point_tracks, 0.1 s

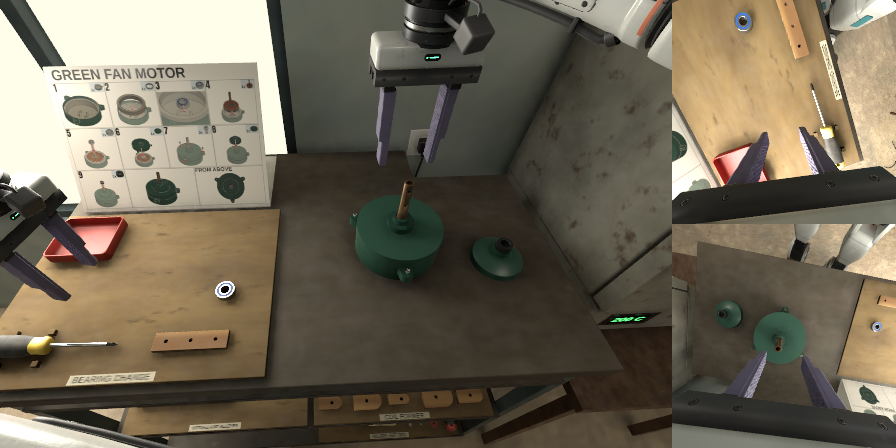R 109 -109 493, 0 66 76, -100 7 -5, 64. L -431 85 522, 0 66 75, -16 74 -66, 56. Base. Head 12 49. Camera 533, 0 -66 -75
0: (420.7, 74.7, 0.403)
1: (431.6, 151.2, 0.496)
2: (378.4, 154.1, 0.491)
10: (17.7, 226.9, 0.432)
11: (55.3, 295.3, 0.497)
12: (87.6, 256.2, 0.547)
base: (0.000, 0.000, 0.000)
head: (0.210, 0.851)

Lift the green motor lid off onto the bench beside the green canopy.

0: (419.8, 74.7, 0.403)
1: (431.0, 151.2, 0.496)
2: (377.7, 154.1, 0.491)
10: (17.1, 227.0, 0.432)
11: (55.0, 295.3, 0.497)
12: (87.3, 256.2, 0.547)
base: (0.000, 0.000, -0.034)
